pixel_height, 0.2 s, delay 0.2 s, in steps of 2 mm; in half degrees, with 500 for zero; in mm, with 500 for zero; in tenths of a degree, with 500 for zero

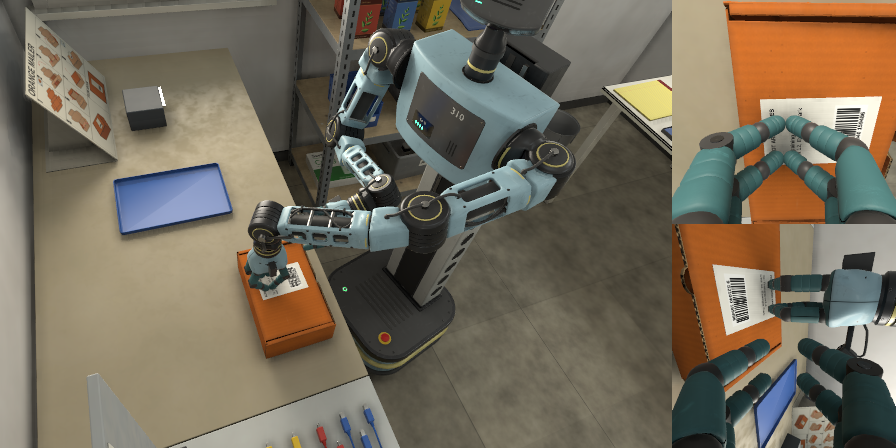R 34 886 650, -83 45 -33, -42 -89 -17, 24, tips 18 -20 131, 19 20 131, -19 20 131, -19 -20 131. L -43 949 562, 0 100 0, 93 0 37, 0, tips 18 9 129, 19 -7 129, -19 -8 129, -19 7 129. Base. Camera 1794, 10 78 62, 99 -13 0

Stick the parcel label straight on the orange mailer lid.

R284212464503501494499t501500500i500500500m500500500r500500500 L280276422500500500509t500504502i500494503m500495503r500505502 B500500500
